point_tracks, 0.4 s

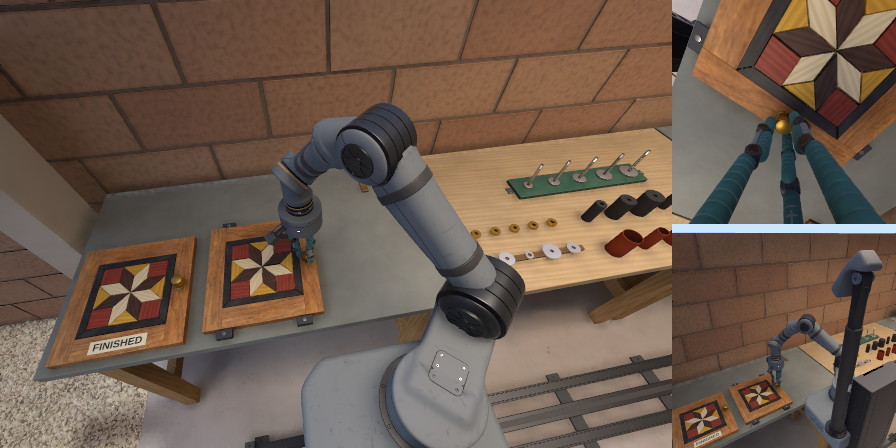R -82 82 842, 0 62 78, -100 -2 2, 26. Base. Head -10 52. Camera 769, 0 -62 -79
0: (301.8, 226.0, 0.748)
1: (314.0, 252.5, 0.841)
2: (297.4, 252.2, 0.842)
base: (0.000, 0.000, 0.000)
head: (-0.173, 0.908)

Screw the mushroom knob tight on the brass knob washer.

0: (301.8, 226.3, 0.747)
1: (309.5, 257.1, 0.832)
2: (302.0, 248.3, 0.850)
head: (-0.175, 0.907)
